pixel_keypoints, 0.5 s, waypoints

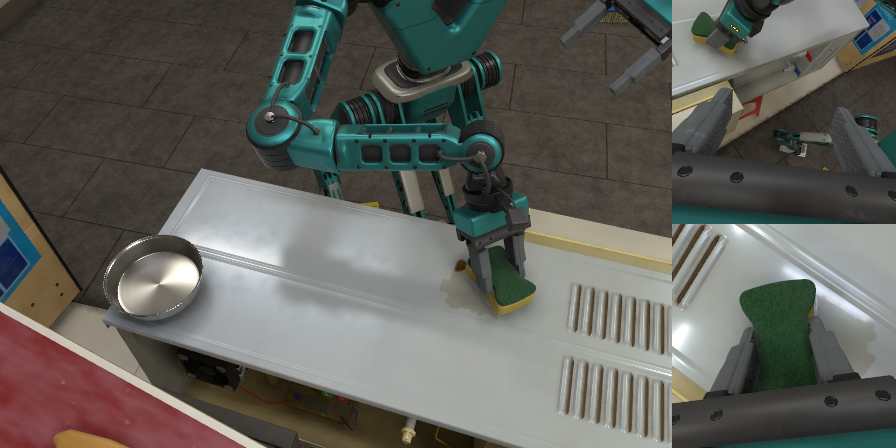R 248 78 910, 24 88 40, -90 36 -25, 47. L 376 -237 882, -68 65 34, -53 -76 39, 94. Camera 1565, -4 -63 -77

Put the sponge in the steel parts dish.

R672452517698547516664568518 L825162500
